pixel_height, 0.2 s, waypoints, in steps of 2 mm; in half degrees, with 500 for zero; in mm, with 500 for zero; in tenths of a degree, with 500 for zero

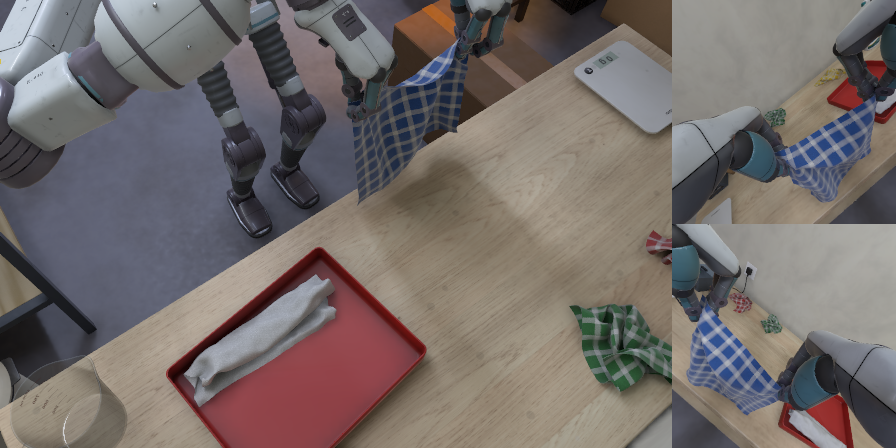R 35 655 589, 1 100 0, 72 0 -70, 0, tips 18 52 153, 30 62 155, 4 60 154. L 203 654 704, -1 100 0, -44 0 90, 0, tips 18 -54 153, 31 -63 155, 6 -64 156. Base. Camera 1790, 0 87 50, 100 0 0

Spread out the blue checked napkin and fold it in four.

R359100568500500500500t508533485i499476489m503490495 L464044568500500500500t508465483i497524489m501514493 B500500500
